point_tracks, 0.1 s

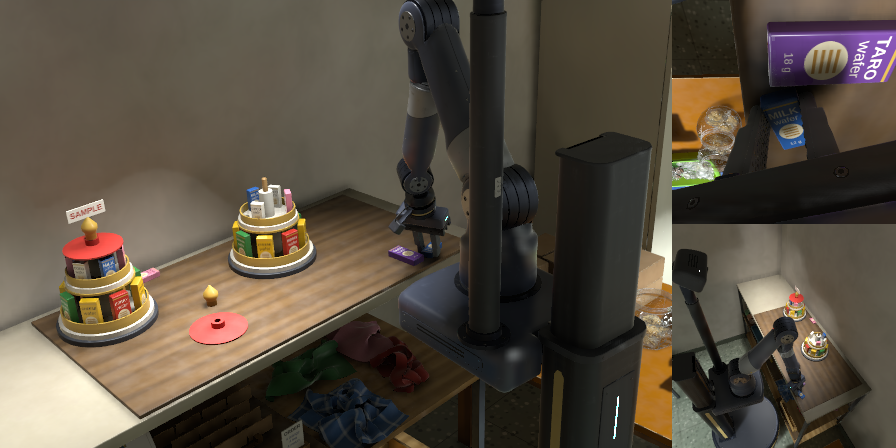R 215 58 1904, 21 74 65, -88 -16 46, 27. Base. Camera 890, -6 -91 -42
0: (420.7, 209.4, 1.827)
1: (437.4, 249.9, 1.894)
2: (418.4, 246.4, 1.915)
base: (0.000, 0.000, 0.000)

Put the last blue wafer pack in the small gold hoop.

0: (420.2, 204.6, 1.822)
1: (436.1, 244.9, 1.891)
2: (419.0, 242.3, 1.909)
